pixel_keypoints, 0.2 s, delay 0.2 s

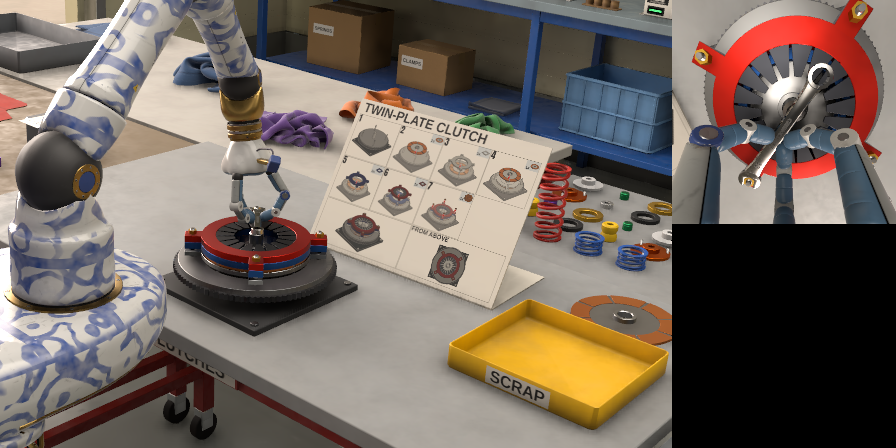R -145 -4 1880, 7 97 25, -99 9 -6, 8, tips 0 -20 132, 7 5 132, -7 4 132. Base. Camera 822, 6 -93 -37

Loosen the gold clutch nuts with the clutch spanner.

R408400498422498501411499501t500505498i494496496m505496496 B500500500
